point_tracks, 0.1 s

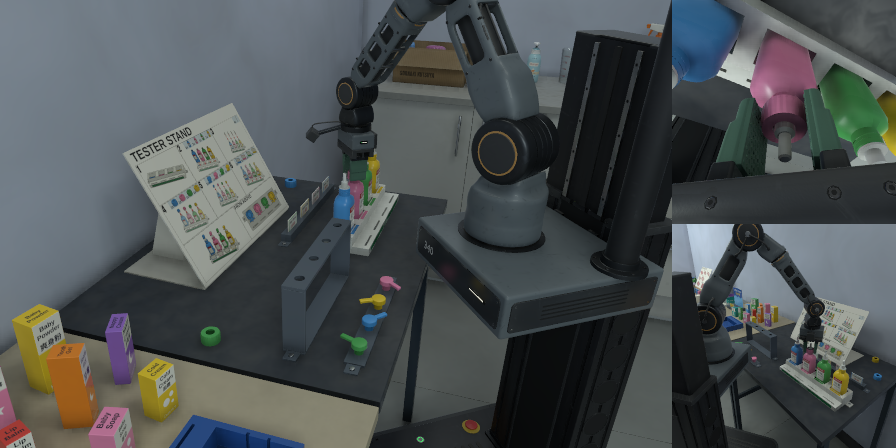R 43 -121 1316, -2 90 43, -35 -41 84, 32. Base. Camera 609, 2 -90 -44
0: (355.1, 120.9, 1.264)
1: (357.5, 174.9, 1.294)
2: (349.3, 167.4, 1.338)
base: (0.000, 0.000, 0.000)

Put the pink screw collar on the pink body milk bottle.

0: (354.7, 121.6, 1.265)
1: (351.9, 175.0, 1.298)
2: (353.9, 168.7, 1.337)
